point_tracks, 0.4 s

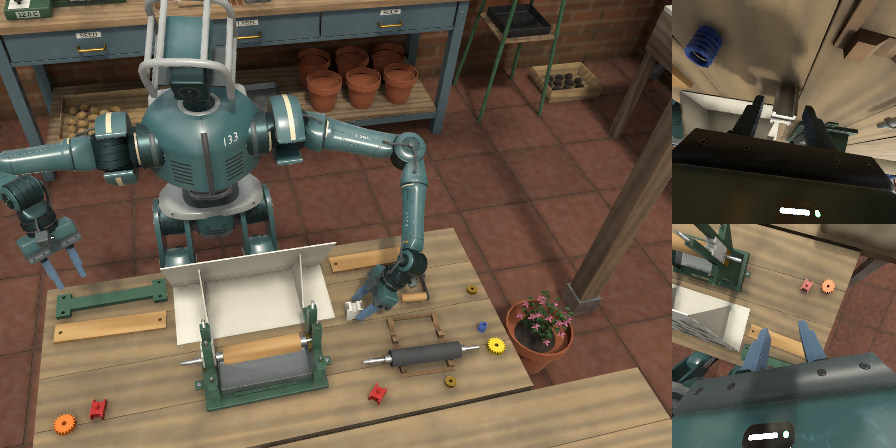R -576 115 1309, 25 85 46, -73 48 -49, 40. L 63 223 1630, -62 60 51, 15 72 -67, 54. Base. Camera 1372, 5 -69 -73
0: (42.9, 229.3, 1.254)
1: (81.9, 269.2, 1.324)
2: (55.9, 283.5, 1.294)
10: (387.8, 281.1, 1.569)
11: (360.7, 317.0, 1.605)
12: (356.0, 294.5, 1.655)
base: (0.000, 0.000, 0.000)

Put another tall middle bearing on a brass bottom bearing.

10: (387.8, 281.1, 1.569)
11: (359.3, 310.2, 1.620)
12: (357.4, 301.1, 1.640)
